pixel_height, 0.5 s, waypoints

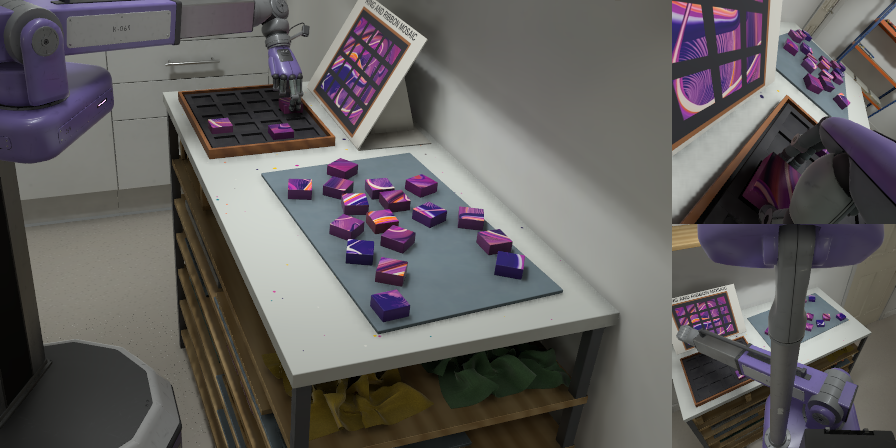R -73 780 1956, 0 100 0, 38 0 -92, 45, tips 15 18 122, 23 79 124, 6 77 123, -8 29 64, -17 31 56. Base. Camera 827, 3 50 87, 100 -5 0

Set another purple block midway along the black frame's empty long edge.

R290104037500500500485t501520495i499494500m500486496r500499499l501500501 B500500500
